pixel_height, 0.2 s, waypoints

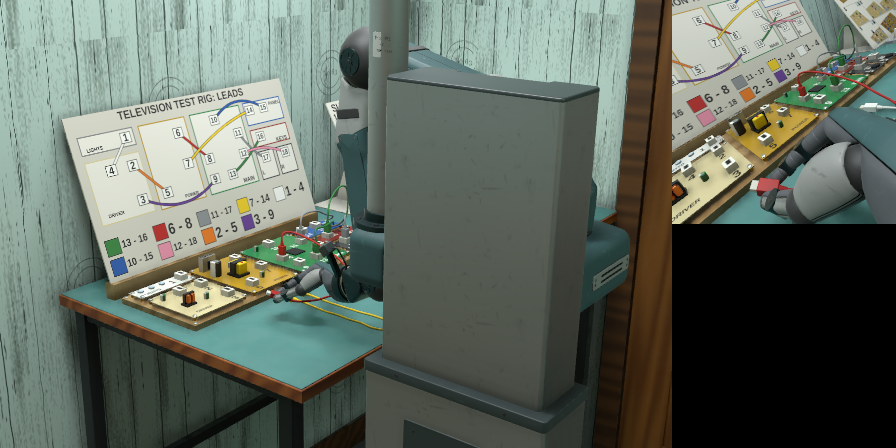R -97 651 1584, -88 46 10, 12 0 99, 2, tips 15 34 125, 16 58 126, 7 45 63. Base. Camera 698, 0 31 95, 100 0 0

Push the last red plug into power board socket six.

R281293047500500500498t501510497i501491497m500500500 B500500500
